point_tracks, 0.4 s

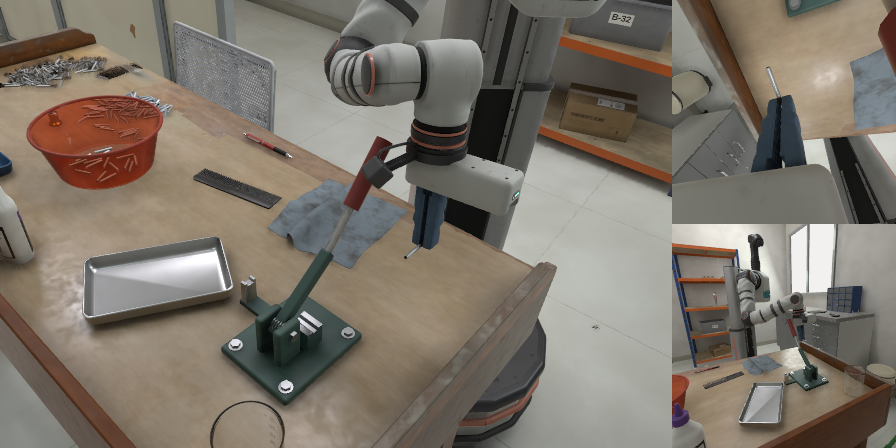R 113 14 701, -3 85 52, -78 -35 52, 4. Camera 578, 4 -78 -62
0: (435.4, 147.0, 0.638)
1: (431.8, 237.3, 0.694)
2: (415.7, 230.6, 0.707)

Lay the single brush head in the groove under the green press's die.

0: (396.8, 176.1, 0.590)
1: (390.5, 269.0, 0.650)
2: (386.1, 258.7, 0.666)
